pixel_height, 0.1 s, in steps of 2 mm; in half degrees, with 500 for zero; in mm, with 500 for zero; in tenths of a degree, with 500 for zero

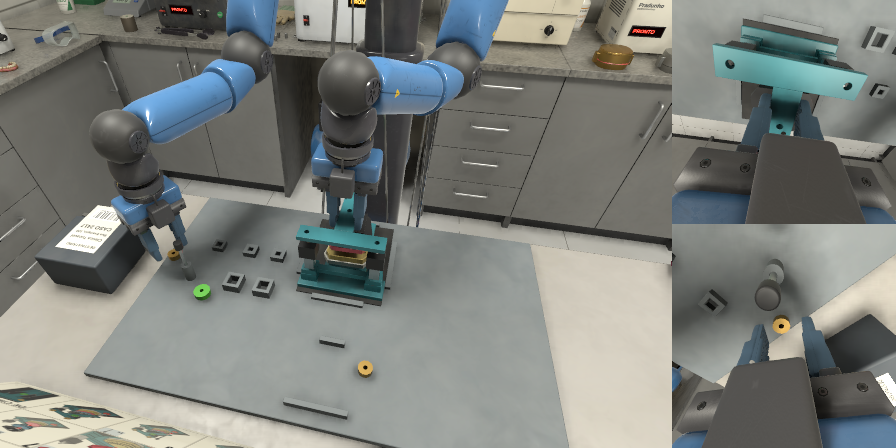R -310 512 493, 0 100 0, -68 0 -74, 40. L 14 425 468, 0 100 1, -97 0 22, 29. Base. Camera 1445, 0 68 73, 100 1 0

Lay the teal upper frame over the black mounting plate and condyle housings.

R167244467 L346215510500500500471 B500500500
